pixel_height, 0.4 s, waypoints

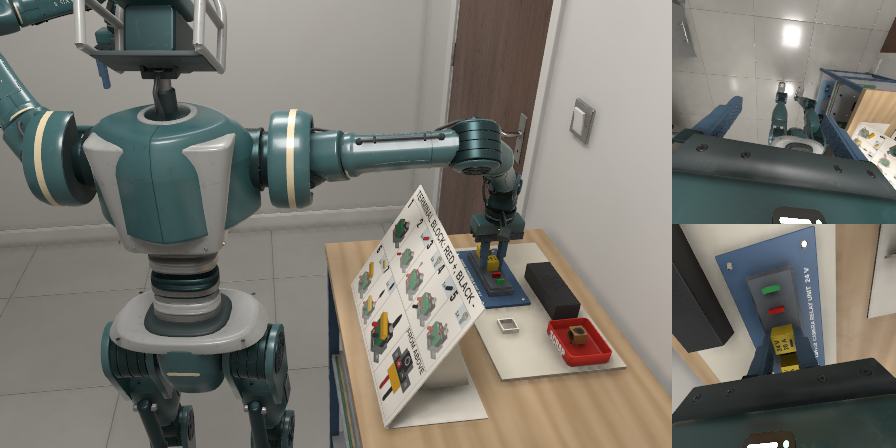R 364 828 1156, 0 100 1, -99 0 -13, 27. L -465 454 1337, 0 100 0, 100 0 -2, 110. Base. Camera 887, 0 53 85, 100 0 0

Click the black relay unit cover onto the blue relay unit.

R491259064500500500516 L132082433 B500500500
